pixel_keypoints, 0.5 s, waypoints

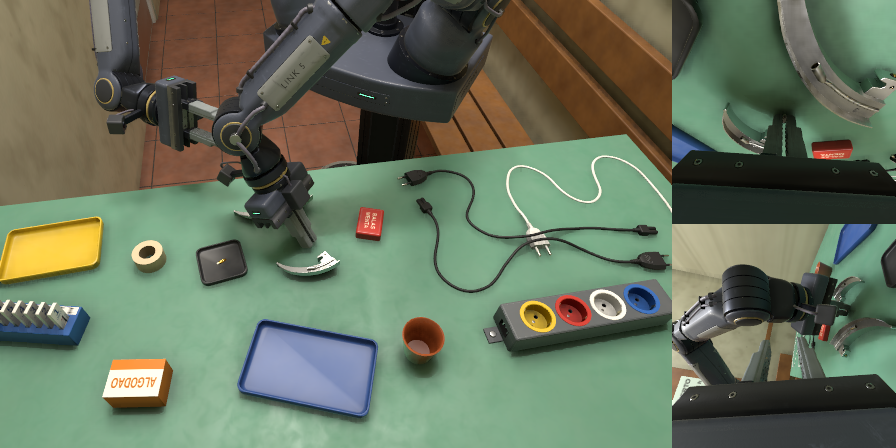R -183 -151 752, 88 37 -30, -14 80 58, 33. L -50 24 782, 40 73 55, 48 -68 56, 4. Camera 1436, 2 -63 -77

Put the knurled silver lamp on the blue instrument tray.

R331329498388346506387375492 L446418418484501425478514428
